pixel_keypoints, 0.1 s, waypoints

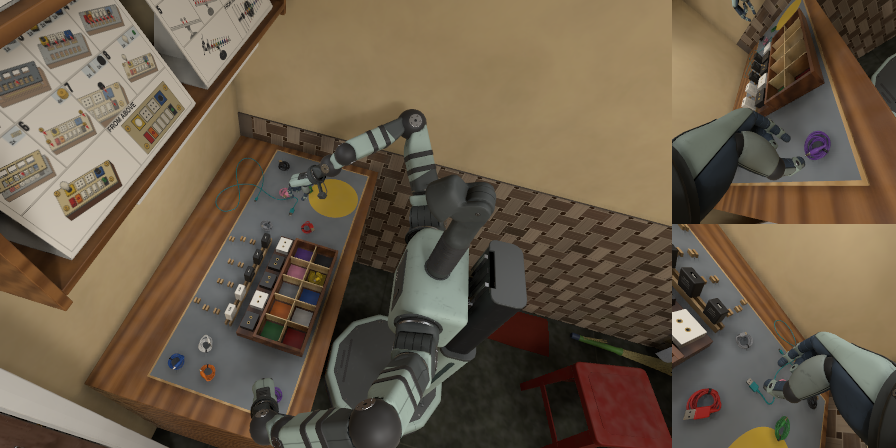R -133 -95 1363, -12 58 81, -97 -25 4, 14, tips 13 21 104, 12 58 105, 6 36 62, -8 33 56. L -180 465 1052, -9 58 81, 23 81 -55, 16, tips 12 -19 104, 13 -59 106, 5 -36 63, -8 -34 56. Base. Camera 1224, 10 -58 -81

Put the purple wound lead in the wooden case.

R463423500467461500455455500t500500500i500501500m500500499r500500499 L436744526438767526436751521t500499499i500500500m500500500r500500500 B500500500
